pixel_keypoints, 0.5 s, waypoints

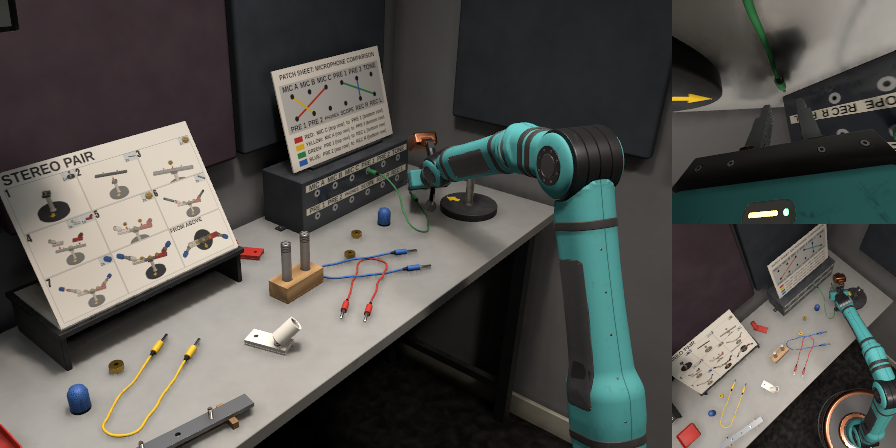R 235 -107 1866, -17 17 97, -98 10 -19, 32. Base. Camera 790, 0 -90 -45

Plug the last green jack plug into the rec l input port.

R591443517586456516570458516 B500500500
